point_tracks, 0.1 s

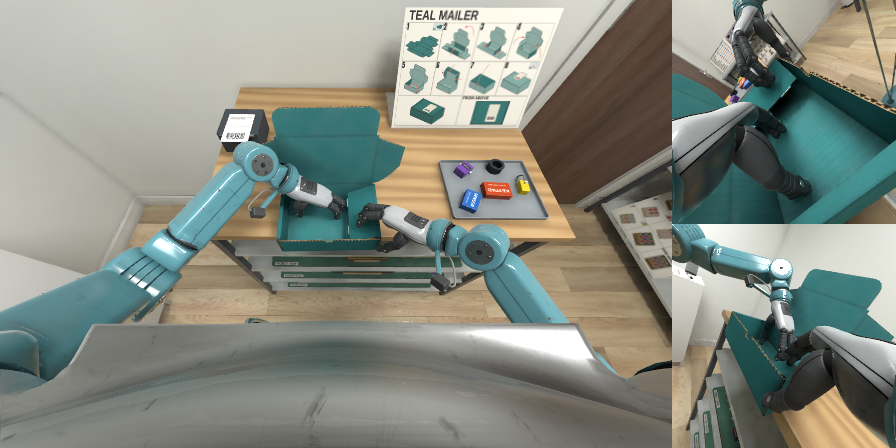R 81 25 543, -49 33 81, -60 -80 -4, 58, tips 15 11 125, 21 83 125, 4 86 126. L -45 -25 617, 1 41 91, -100 0 1, 81, tips 15 2 124, 21 -94 125, 4 -94 125. Base. Head 0 62. Camera 548, 0 -47 -88
0: (409.5, 215.7, 0.447)
1: (380.5, 247.6, 0.545)
2: (360.4, 220.5, 0.542)
3: (0.015, 0.011, 0.125)
4: (0.021, 0.083, 0.125)
5: (0.004, 0.086, 0.126)
10: (313.4, 188.5, 0.507)
11: (298.4, 213.3, 0.617)
12: (337.1, 213.4, 0.616)
13: (0.015, 0.002, 0.124)
14: (0.021, -0.094, 0.125)
15: (0.004, -0.094, 0.125)
base: (0.000, 0.000, 0.000)
head: (-0.001, 1.082)

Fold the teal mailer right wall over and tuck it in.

0: (410.8, 219.1, 0.444)
1: (384.4, 247.9, 0.548)
2: (362.1, 225.0, 0.540)
3: (0.015, 0.012, 0.125)
4: (0.021, 0.082, 0.125)
5: (0.004, 0.079, 0.125)
10: (313.6, 191.8, 0.518)
11: (298.6, 215.7, 0.627)
12: (335.8, 216.0, 0.627)
13: (0.015, -0.001, 0.125)
